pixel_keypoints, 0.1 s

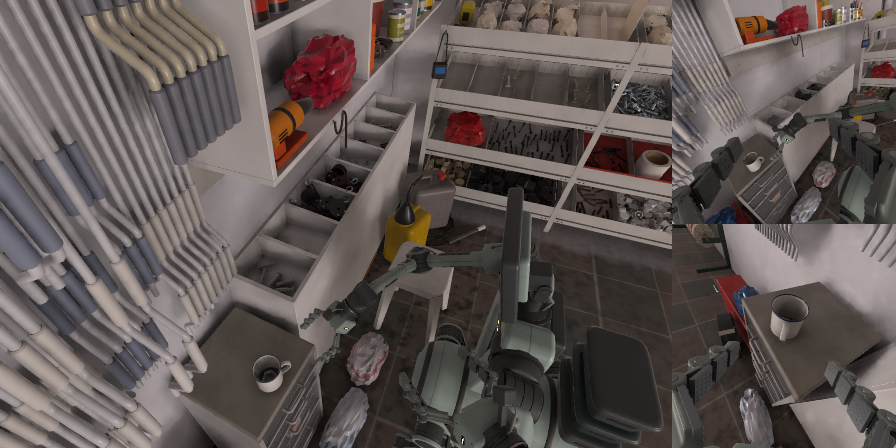R -81 373 1106, -69 69 22, -40 -62 68, 116. L 176 256 661, -39 -42 82, 92 -27 30, 116. Camera 1783, -2 -73 -68

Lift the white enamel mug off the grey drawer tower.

R498644500477704510465659493 L640789500
